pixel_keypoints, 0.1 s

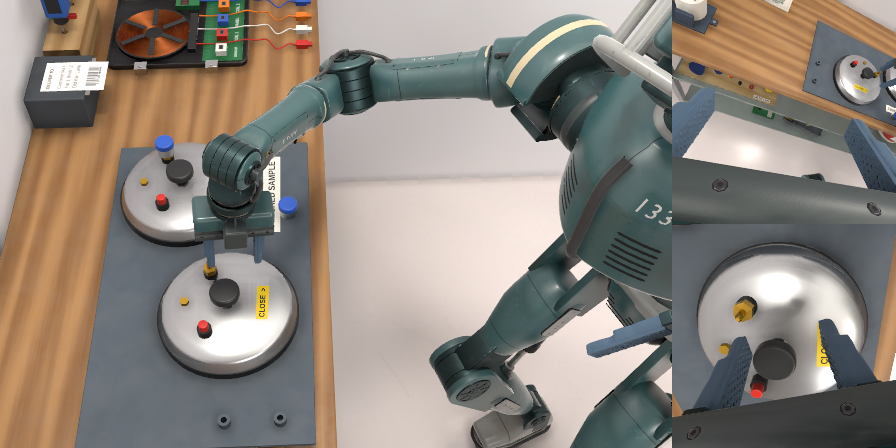R -152 48 1236, -8 61 79, 98 -8 16, 58. L 254 168 738, -74 38 55, -12 -88 46, 110. Base. Camera 1123, 0 -61 -80

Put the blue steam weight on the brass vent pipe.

R420440521390526510431505525 L889722500 B500500500
